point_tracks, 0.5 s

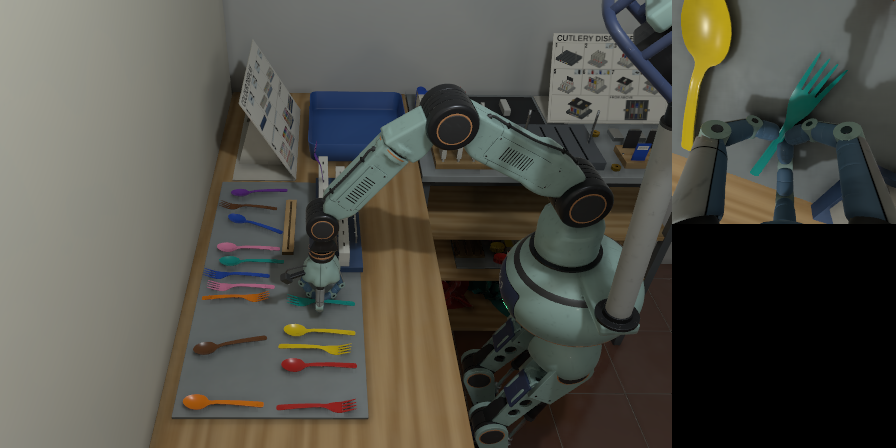R -37 190 1497, -3 80 61, 4 -60 80, 6, tips 0 -14 132, 7 6 129, -8 6 130. Base. Camera 1973, 2 -76 -65
0: (320.5, 264.3, 1.425)
1: (319.6, 305.6, 1.487)
2: (320.2, 297.9, 1.508)
3: (0.000, -0.014, 0.132)
4: (0.007, 0.006, 0.129)
5: (-0.008, 0.006, 0.130)
base: (0.000, 0.000, 0.000)

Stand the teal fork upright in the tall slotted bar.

0: (320.7, 262.6, 1.422)
1: (319.9, 303.1, 1.487)
2: (320.4, 297.3, 1.503)
3: (0.000, -0.009, 0.129)
4: (0.004, 0.003, 0.127)
5: (-0.005, 0.002, 0.127)
